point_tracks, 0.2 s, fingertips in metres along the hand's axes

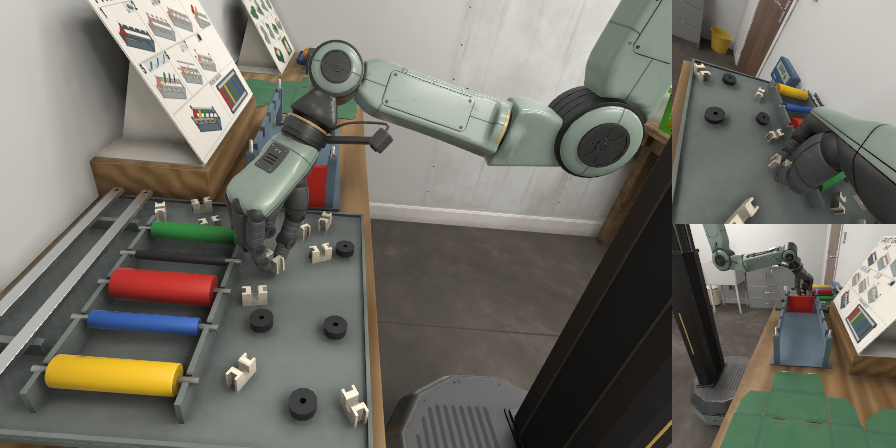R -90 45 583, -8 83 55, -69 35 -63, 0, tips 19 43 148, 22 70 150, 8 53 82, -13 49 74. Base. Camera 1268, 8 -83 -55
0: (270.7, 179.6, 0.517)
1: (276.9, 252.3, 0.589)
2: (265.7, 258.0, 0.577)
3 thumb: (0.019, 0.043, 0.148)
4 index: (0.022, 0.070, 0.150)
5 middle: (0.008, 0.053, 0.082)
6 ring: (-0.013, 0.049, 0.074)
base: (0.000, 0.000, 0.000)

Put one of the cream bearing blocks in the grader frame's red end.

0: (268.7, 151.3, 0.510)
1: (275.4, 228.5, 0.583)
2: (263.6, 233.4, 0.571)
3 thumb: (0.021, 0.054, 0.144)
4 index: (0.023, 0.059, 0.147)
5 middle: (0.008, 0.053, 0.079)
6 ring: (-0.013, 0.050, 0.071)
